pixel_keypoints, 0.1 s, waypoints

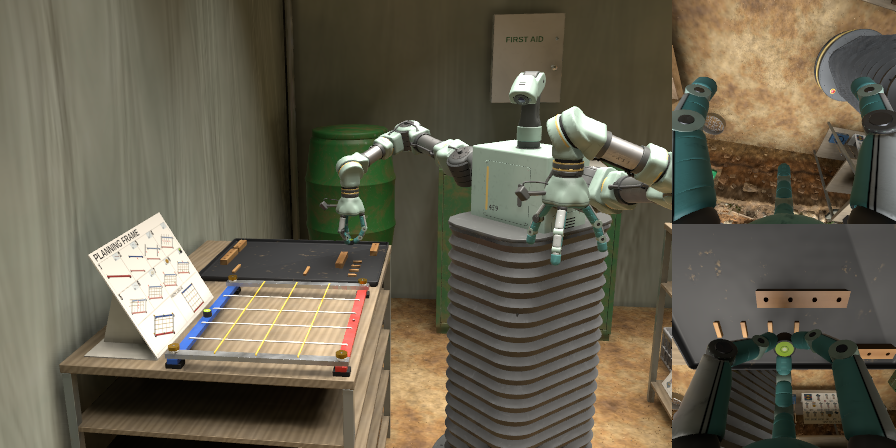R 49 52 2329, 2 97 26, 63 -21 75, 17, tips 0 -16 146, 15 9 146, -14 8 146. L 461 47 1411, 2 97 26, -55 -20 81, 142, tips 0 82 147, 71 -41 147, -71 -41 147. Base. Camera 743, -2 -97 -26

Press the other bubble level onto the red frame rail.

R513472494511524496516523491t500519489i475486483m525487484 L728447500693520500758548500 B500500500
